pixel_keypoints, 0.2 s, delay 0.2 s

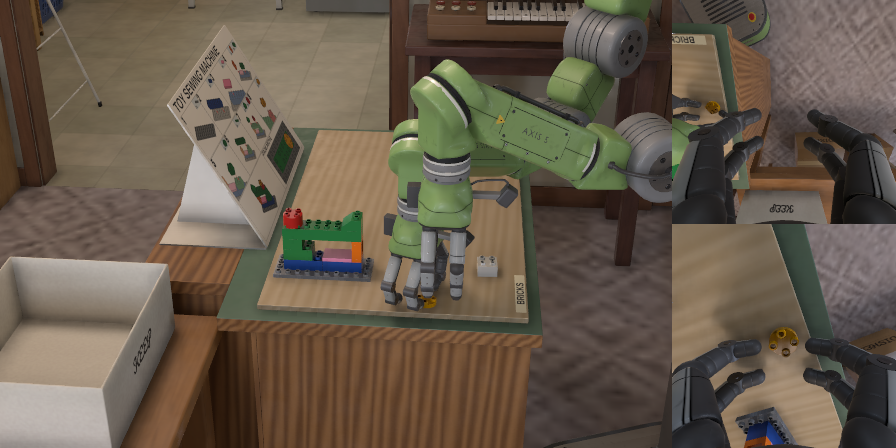R 125 114 1619, 2 88 48, -47 43 -77, 42, tips 18 -30 130, 18 29 130, -18 29 131, -18 -29 130. L 143 69 1380, 2 88 48, -13 48 -87, 51, tips 19 33 146, 18 -33 147, -18 -32 147, -18 33 147. Base. Camera 891, -2 -88 -48

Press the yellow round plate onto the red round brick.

R579516503586600504569631502t500501500i500500500m500501500r500500500 L608456500604595501606556499t500501500i500499500m500500500r500500500 B500500500
